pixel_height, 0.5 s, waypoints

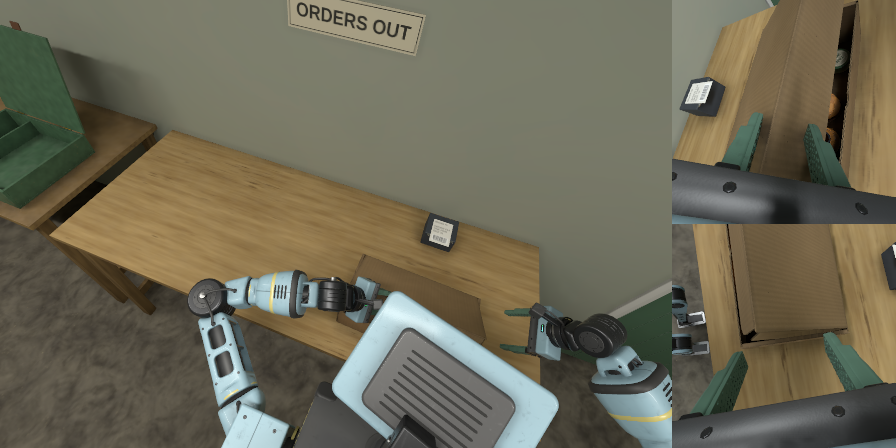R 497 804 289, -37 86 34, 33 -23 92, 79. L 195 864 383, 76 61 21, -28 61 -74, 44. Base. Camera 1071, 5 79 61, 100 -6 0

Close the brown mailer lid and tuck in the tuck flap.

R477324257486504493488 L382307187509502494499 B501500500
